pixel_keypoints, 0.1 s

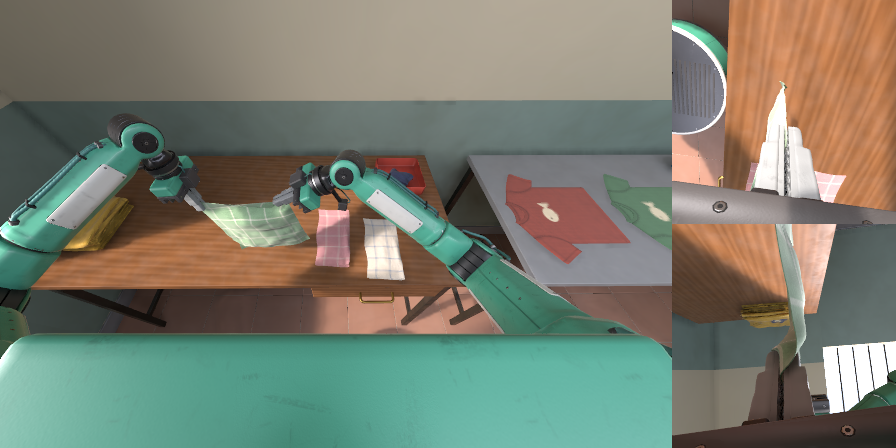R -150 -62 593, -85 28 46, 1 86 -51, 2. L -366 -51 611, 10 58 81, 0 -81 58, 2. Base. Head 0 54. Camera 1538, 0 -58 -81

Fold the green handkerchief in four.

R479439499443461496442467503 L333420500366464504362477496 B500500500
